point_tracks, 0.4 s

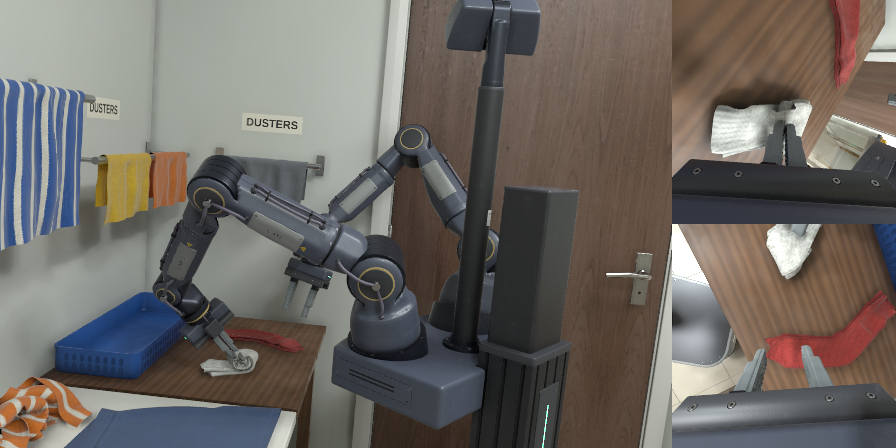R -103 218 1611, -34 94 -5, -88 -30 38, 44. L -244 294 1461, 49 74 46, 68 -66 33, 3. Base. Camera 552, 8 -99 -13
0: (310.9, 263.7, 1.617)
1: (305.6, 312.1, 1.599)
2: (284.4, 303.5, 1.623)
10: (199.8, 314.9, 1.405)
11: (233.8, 345.9, 1.465)
12: (226.5, 353.1, 1.457)
base: (0.000, 0.000, 0.000)

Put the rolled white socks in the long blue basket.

0: (310.9, 263.7, 1.618)
1: (305.6, 312.1, 1.599)
2: (284.4, 303.5, 1.623)
10: (198.5, 316.4, 1.402)
11: (231.7, 347.8, 1.462)
12: (225.4, 354.0, 1.456)
